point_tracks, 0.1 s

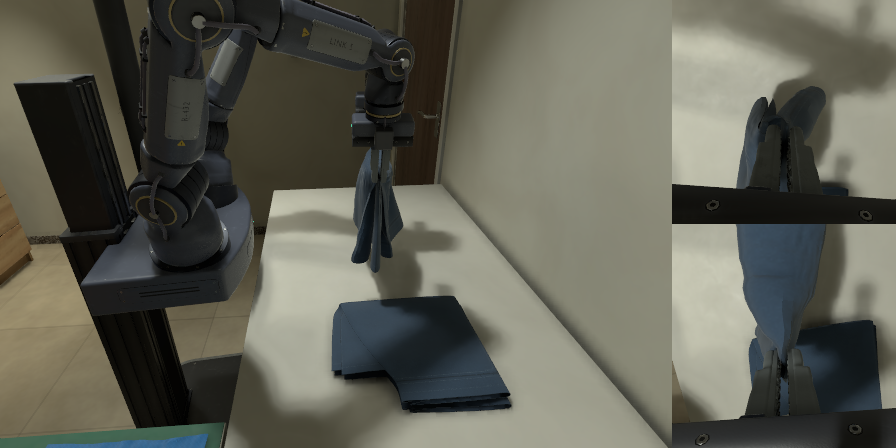R 86 -98 757, 1 79 61, 100 0 -1, 6. L 105 -212 970, 2 84 54, 100 2 -6, 5. Base. Camera 1364, -1 -89 -46
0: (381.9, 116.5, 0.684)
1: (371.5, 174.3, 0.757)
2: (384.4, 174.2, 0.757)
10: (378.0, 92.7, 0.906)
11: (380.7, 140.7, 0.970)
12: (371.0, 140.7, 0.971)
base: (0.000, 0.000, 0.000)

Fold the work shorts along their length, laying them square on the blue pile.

0: (381.8, 116.2, 0.684)
1: (371.8, 174.0, 0.757)
2: (383.9, 174.0, 0.757)
10: (377.8, 92.5, 0.906)
11: (380.3, 140.5, 0.970)
12: (371.3, 140.4, 0.971)
base: (0.001, -0.002, -0.033)
